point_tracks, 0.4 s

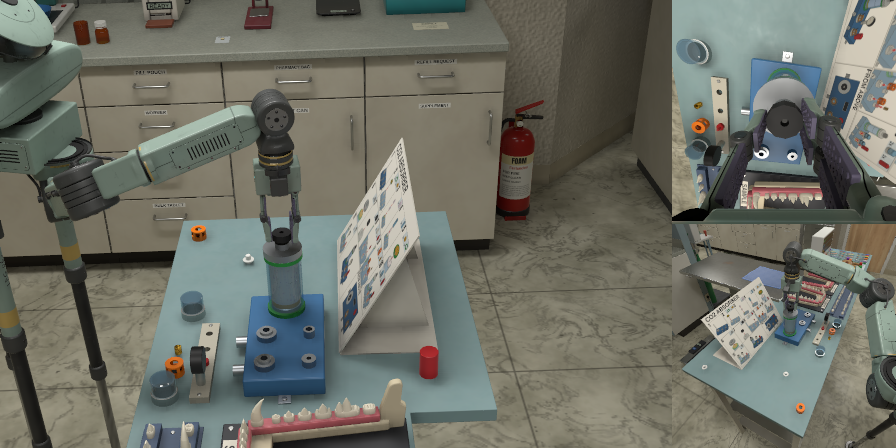R -106 13 1711, 3 86 51, 99 -10 11, 35. Base. Camera 1090, -3 -86 -50
0: (276.1, 174.1, 1.650)
1: (265.6, 231.1, 1.708)
2: (294.4, 228.2, 1.714)
base: (0.000, 0.000, 0.000)

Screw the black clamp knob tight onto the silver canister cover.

0: (276.4, 174.2, 1.650)
1: (271.7, 225.0, 1.727)
2: (289.1, 234.6, 1.694)
